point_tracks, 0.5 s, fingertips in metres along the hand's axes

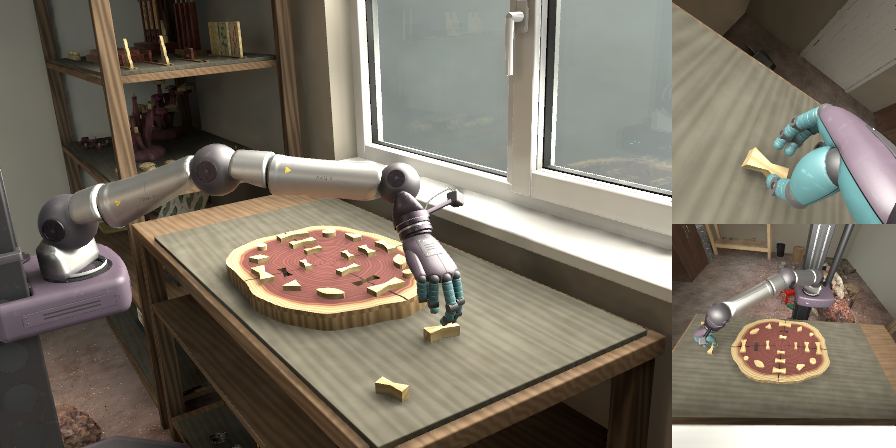R 183 152 1159, 7 95 32, 39 27 -88, 29, tips 15 25 124, 24 69 126, 6 69 125, -10 40 66, -21 39 60. Base. Camera 582, -6 -95 -31
0: (439.5, 246.0, 1.121)
1: (433.2, 305.3, 1.181)
2: (448.3, 316.2, 1.137)
3 thumb: (0.015, 0.025, 0.124)
4 index: (0.024, 0.069, 0.126)
5 middle: (0.006, 0.069, 0.125)
6 ring: (-0.010, 0.040, 0.066)
7 little: (-0.021, 0.039, 0.060)
base: (0.000, 0.000, 0.000)

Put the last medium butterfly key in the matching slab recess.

0: (439.8, 247.9, 1.121)
1: (433.6, 307.0, 1.181)
2: (448.4, 318.0, 1.137)
3 thumb: (0.015, 0.024, 0.124)
4 index: (0.023, 0.069, 0.125)
5 middle: (0.006, 0.069, 0.126)
